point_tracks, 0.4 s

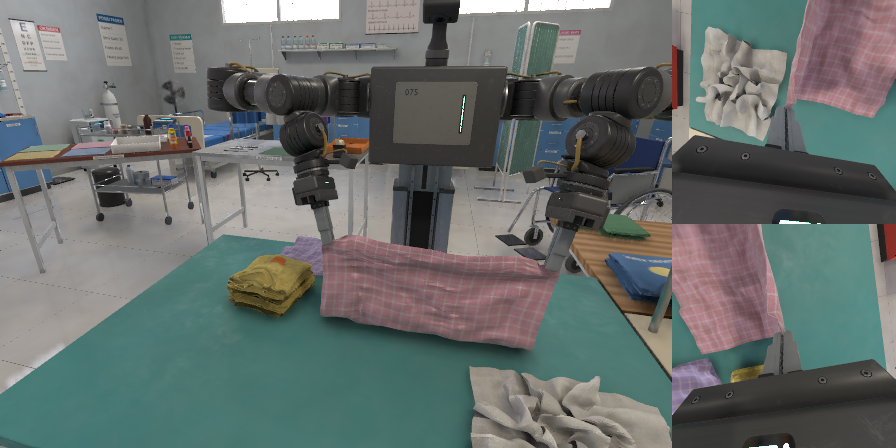R -16 28 737, 23 97 2, -30 9 -95, 2. L 369 67 636, -27 95 16, 23 -10 97, 2. Base. Camera 1277, 0 -93 -37
0: (313.1, 177.8, 0.735)
1: (328.6, 236.7, 0.747)
2: (325.0, 238.0, 0.726)
10: (578.3, 194.3, 0.617)
11: (550.1, 261.1, 0.647)
12: (554.3, 263.6, 0.626)
base: (0.000, 0.000, 0.000)

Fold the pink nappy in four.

0: (319.9, 177.4, 0.771)
1: (333.4, 233.9, 0.783)
2: (330.1, 235.0, 0.763)
10: (567.8, 193.3, 0.656)
11: (542.0, 256.5, 0.684)
12: (545.4, 258.5, 0.665)
